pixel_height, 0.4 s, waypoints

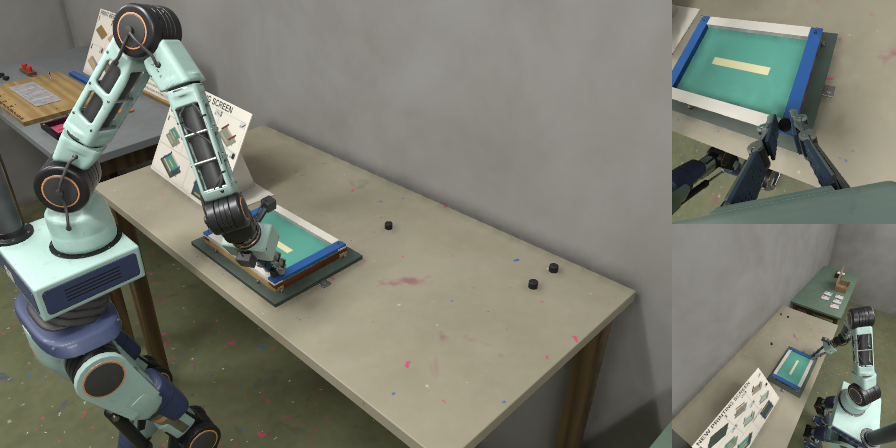R -169 801 1141, 18 81 56, 95 0 -31, 20. Base. Camera 879, -2 52 85, 100 4 0

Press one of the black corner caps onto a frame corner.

R273268069500500500480 B500500500
